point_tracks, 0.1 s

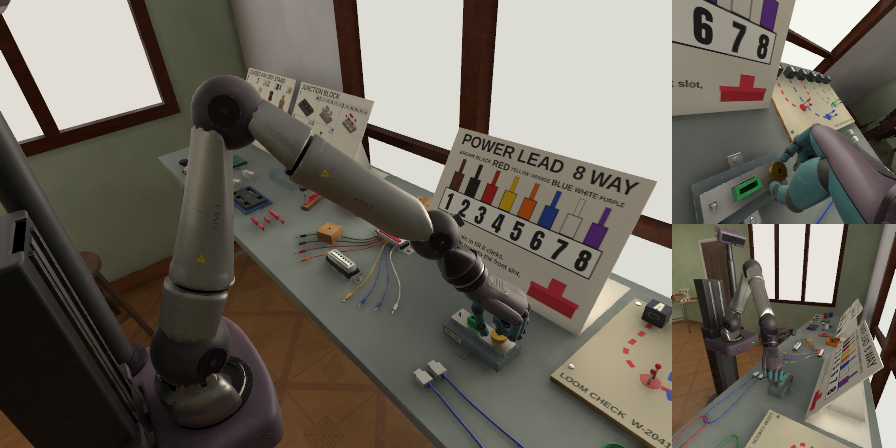R 286 189 745, 11 84 54, 96 6 -29, 17, tips 15 24 124, 15 70 126, 7 43 73, -10 40 66, -22 39 59. Base. Camera 650, -12 -84 -53
0: (505.4, 278.2, 0.681)
1: (486.7, 329.1, 0.751)
2: (509.3, 332.0, 0.740)
3: (0.015, 0.024, 0.124)
4: (0.015, 0.070, 0.126)
5: (0.007, 0.043, 0.073)
6: (-0.010, 0.040, 0.066)
7: (-0.022, 0.039, 0.059)
base: (0.000, 0.000, 0.000)

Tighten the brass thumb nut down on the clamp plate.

0: (504.4, 276.6, 0.681)
1: (487.8, 330.5, 0.745)
2: (509.0, 328.1, 0.744)
5: (0.007, 0.044, 0.074)
7: (-0.021, 0.040, 0.059)
